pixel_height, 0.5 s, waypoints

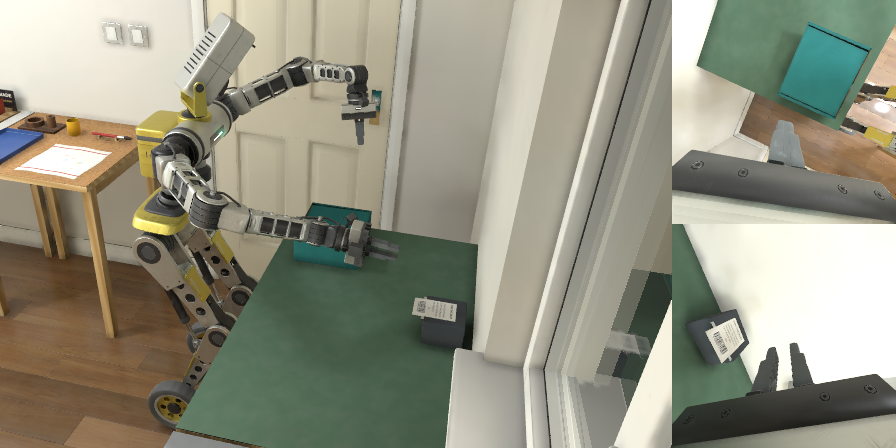R 193 891 1378, 97 11 -22, 11 -99 -2, 18. L 119 807 1907, 12 96 -24, -99 13 2, 0. Base. Camera 1124, 2 51 86, 100 -5 0

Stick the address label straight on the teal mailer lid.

R392255223500500500500 L359142308 B500500500
